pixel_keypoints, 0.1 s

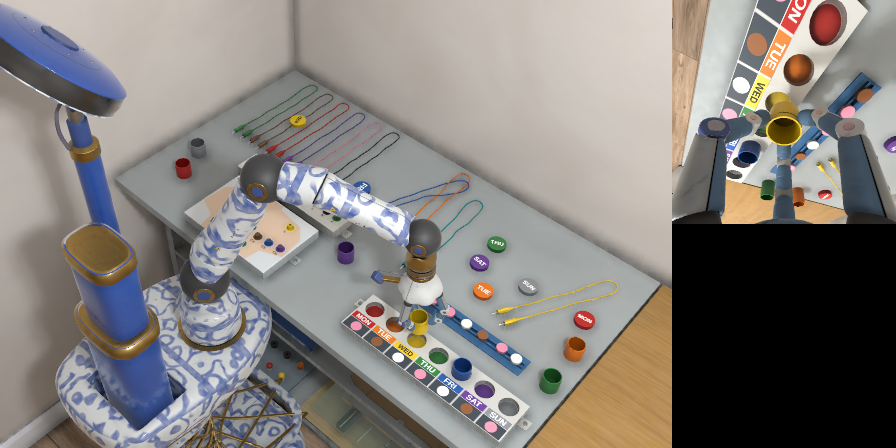R 179 201 1742, 5 69 72, 68 -55 49, 36, tips 0 -26 146, 23 13 146, -23 13 146. Base. Camera 1487, 2 -69 -73

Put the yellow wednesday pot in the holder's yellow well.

R580597503573659505584641501t500510496i487493495m513493494 B500500500
